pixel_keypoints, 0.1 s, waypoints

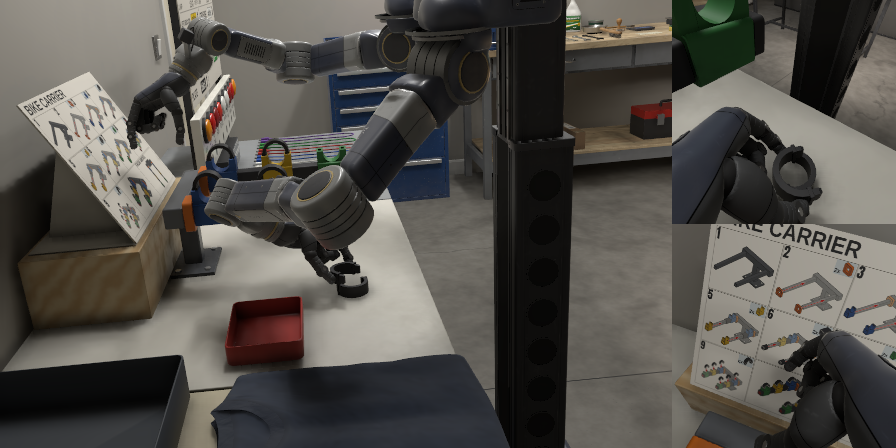R -347 -162 1357, 10 99 -13, -100 9 -3, 49, tips 15 3 125, 15 91 125, 6 43 74, -10 40 66, -22 39 59. L 7 83 1282, 60 80 -9, -55 32 -77, 32, tips 15 -13 124, 15 -77 125, 7 -45 63, -10 -43 56, -22 -42 51. Base. Camera 560, -8 -94 -34

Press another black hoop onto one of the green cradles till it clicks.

R317285501341370500302376500t500500500m500500499r500500500l500500500 L478453464513539468524528461t501482497i502518497m500500500r500500500l501501501 B500501500
